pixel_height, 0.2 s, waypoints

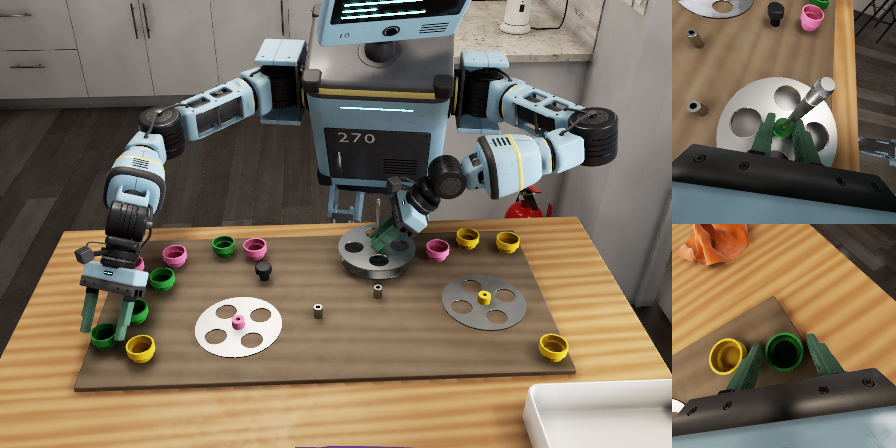R -440 875 916, -20 76 -63, -95 0 30, 62. L 83 857 1175, -67 74 -3, -5 -1 100, 25. Base. Camera 920, 0 57 82, 100 1 0

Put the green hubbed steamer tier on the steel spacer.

R102330046499500500483 L376239062500500500512 B500500500
